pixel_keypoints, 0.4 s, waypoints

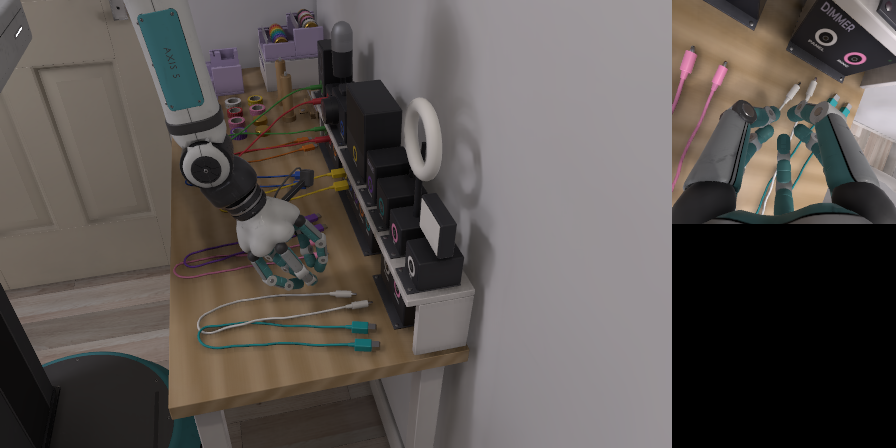R -48 75 935, 52 67 53, -21 71 -68, 27, tips 0 -21 147, 20 -7 147, 12 17 147, -13 17 147, -21 -6 147. Base. Camera 682, -2 -80 -60

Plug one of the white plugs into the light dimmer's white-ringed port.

R434498505481554505473589502i500500500m500500500r501500500l501500500 B500499500
